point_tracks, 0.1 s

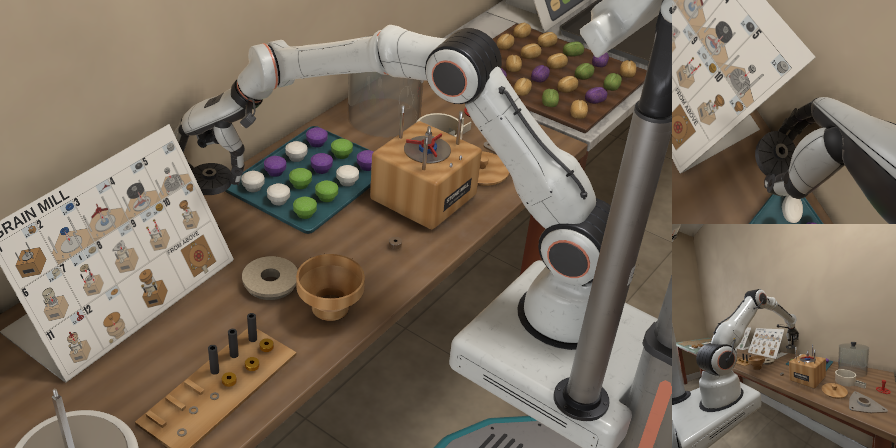R -259 -106 1968, -1 78 63, -98 -15 17, 82, tips 22 15 177, 34 119 178, 9 117 178, -14 61 79, -31 60 72. Base. Camera 1275, 1 -78 -63
0: (205.1, 122.5, 1.893)
1: (233.1, 175.0, 1.960)
2: (186.0, 168.1, 1.977)
3: (0.022, 0.015, 0.177)
4: (0.034, 0.119, 0.178)
5: (0.009, 0.117, 0.178)
6: (-0.014, 0.061, 0.079)
7: (-0.031, 0.060, 0.072)
base: (0.000, 0.000, 0.000)

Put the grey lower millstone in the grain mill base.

0: (208.3, 100.0, 1.862)
1: (233.3, 153.6, 1.931)
2: (192.5, 147.9, 1.945)
3: (0.024, 0.048, 0.172)
4: (0.033, 0.102, 0.177)
5: (0.009, 0.101, 0.175)
6: (-0.014, 0.061, 0.080)
